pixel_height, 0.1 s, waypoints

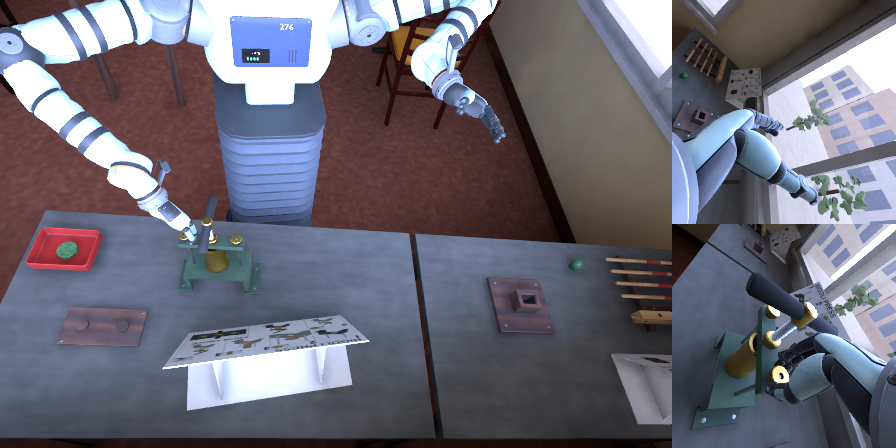R -260 856 498, 0 100 1, 83 1 -56, 19, tips 13 23 104, 19 55 105, 5 55 105. L 342 478 567, -11 -17 -98, -92 -35 17, 81, tips 13 10 103, 18 -89 104, 3 -89 105. Base. Camera 1094, 11 83 54, 99 -13 0

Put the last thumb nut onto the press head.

R183234236499572500486t501516495i499494498m500491497 L479121617500500500500 B500500500
